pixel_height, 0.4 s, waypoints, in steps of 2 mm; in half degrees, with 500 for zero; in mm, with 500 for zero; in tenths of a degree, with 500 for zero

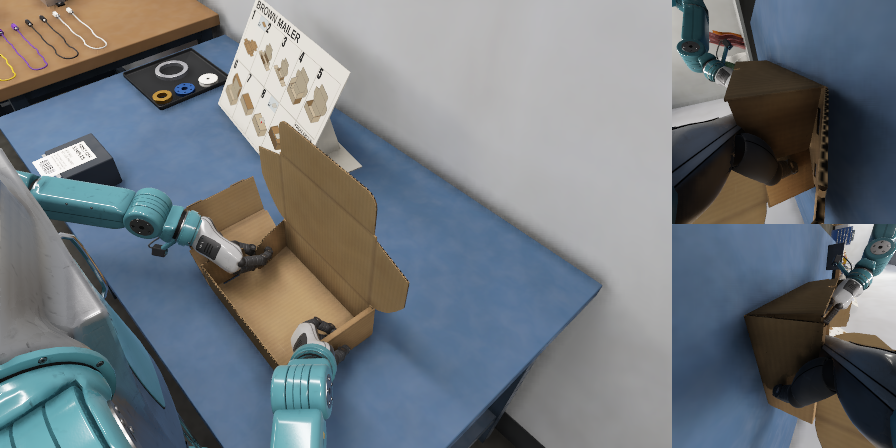R 10 762 424, 61 70 37, -59 10 80, 10, tips 13 42 123, 21 64 124, 4 69 124. L -139 756 621, 66 57 50, -61 0 80, 0, tips 16 -39 124, 21 -51 126, 3 -49 125. Base. Camera 1597, 0 73 68, 100 0 0

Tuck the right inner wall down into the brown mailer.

R340349411502496496490t503512495i500500500m500500500 L262251423500500500502t500503500i500497500m504497500 B500500500
